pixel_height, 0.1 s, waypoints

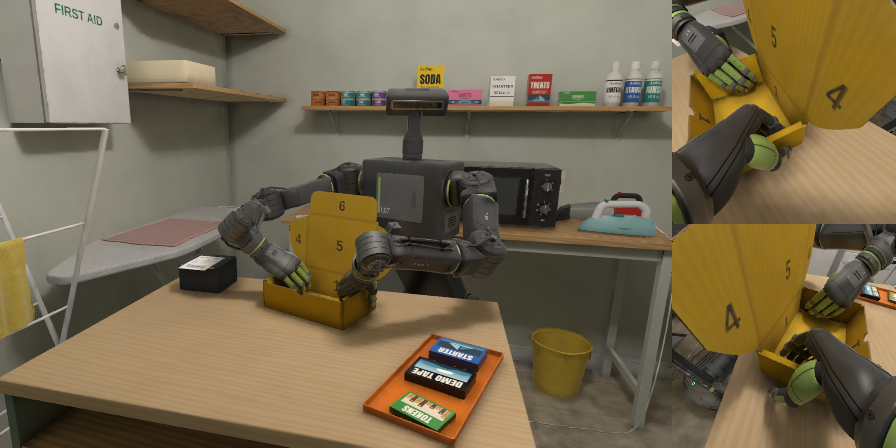R -105 413 1141, 23 87 43, 88 0 -47, 53, tips 15 13 124, 21 81 125, 4 81 125, -13 83 122, -27 83 109. L 85 417 1019, 39 86 32, 74 -9 -66, 4, tips 14 -42 122, 20 -62 125, 4 -61 124, -12 -60 121, -28 -59 109. Base. Camera 445, 0 21 98, 100 -1 0

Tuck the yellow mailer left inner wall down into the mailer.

R293282031500500500493t500505500i500495500m500501500r500500499l500494500 L369302027500500500496t501473485i500517493m500505498r501503499l500500500 B500500500
